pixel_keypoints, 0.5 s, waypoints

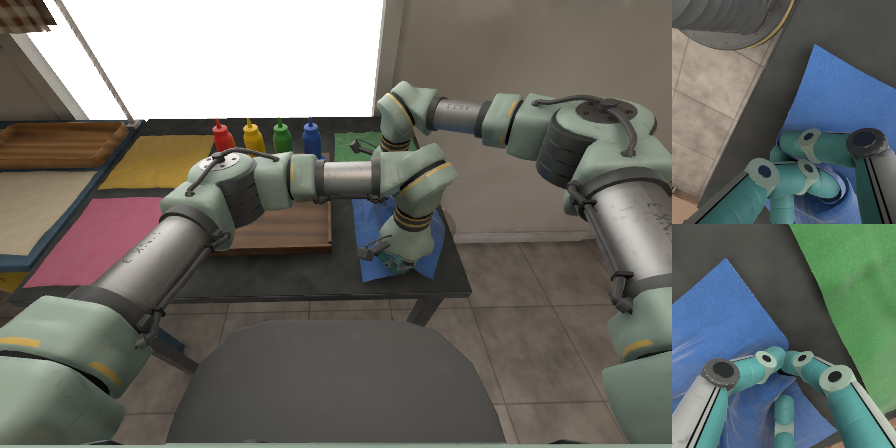R 123 -76 706, 1 57 82, 86 -42 29, 22, tips 0 -7 147, 1 4 148, -40 24 146. L 125 98 564, 1 70 71, -87 -35 35, 17, tips 0 5 136, -31 18 116, -6 -6 135. Base. Head 0 50. Camera 510, 0 -64 -77

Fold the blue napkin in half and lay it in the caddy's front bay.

R554403507539462504555450507t500534476i465476463m542475483 L570510501551564503571577499t500481493i502499504m519513489 B500500500
